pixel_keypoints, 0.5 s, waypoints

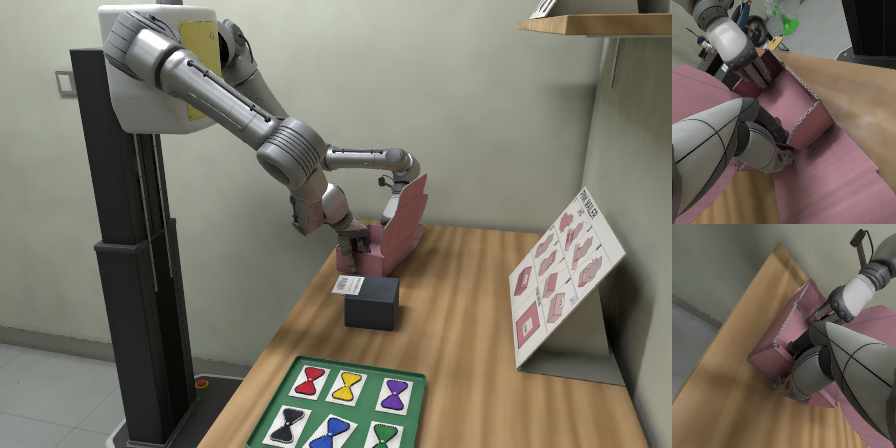R 57 115 1439, 19 97 15, 49 -23 84, 3, tips 16 35 134, 24 55 133, 5 55 132, -12 46 57. L 179 59 1590, 18 92 36, 50 -40 77, 0, tips 17 -42 134, 25 -59 134, 6 -58 134, -11 -56 132. Base. Camera 1430, -1 -94 -35

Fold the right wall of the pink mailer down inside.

R512507499518572504521569499t504537483i499491496m500491495r500500503 L550465501559517504554524497t499508499i500490501m500490500r500487501 B500500500
